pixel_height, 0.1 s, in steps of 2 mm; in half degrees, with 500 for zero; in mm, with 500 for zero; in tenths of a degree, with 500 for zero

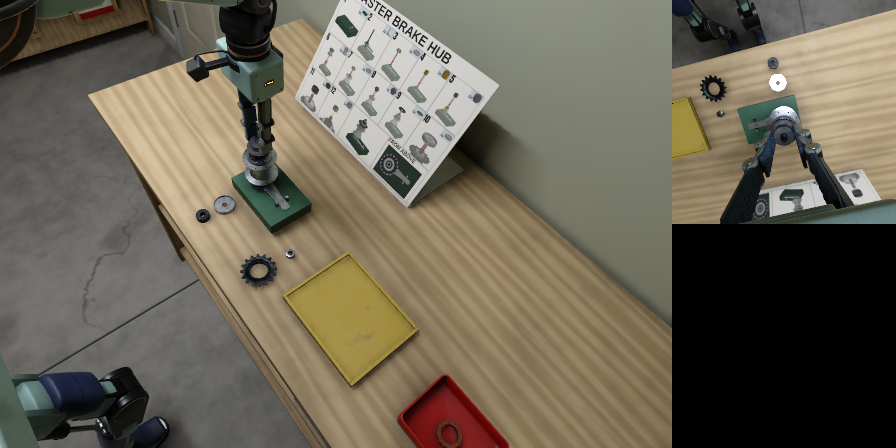R -98 563 550, 0 100 1, -64 -1 77, 32. Base. Camera 1573, 7 84 54, 100 -8 0

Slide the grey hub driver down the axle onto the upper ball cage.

R257135504500459500468
